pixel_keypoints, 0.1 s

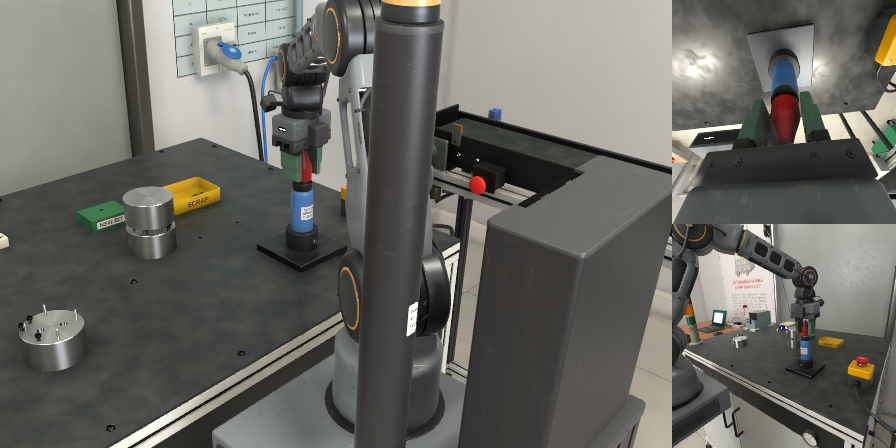R -61 -97 1304, -3 89 46, 64 -34 69, 39. Base. Camera 660, 3 -90 -44

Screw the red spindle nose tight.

R465319500461426496469408504 B500500500
